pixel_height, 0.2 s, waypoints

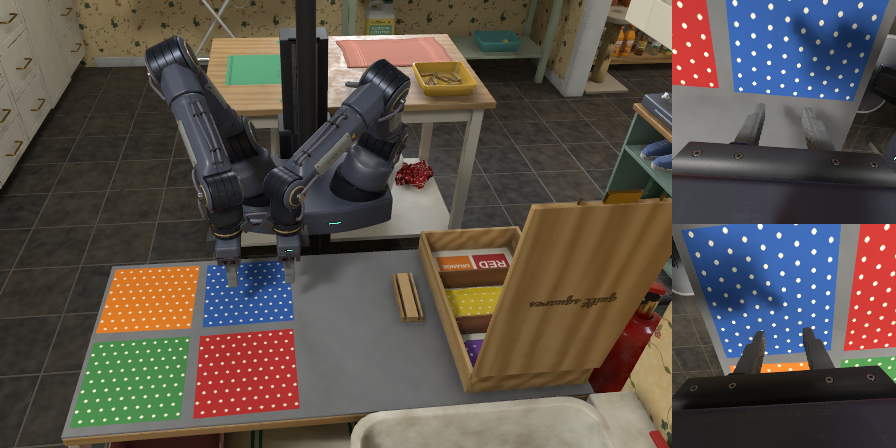R -211 868 912, 1 100 0, 12 0 -99, 45. L -88 868 927, 0 100 0, -12 0 99, 45. Base. Camera 946, 1 62 78, 100 -2 0

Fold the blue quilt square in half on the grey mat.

R219281039500501500499 L274277040500502500500 B500499500
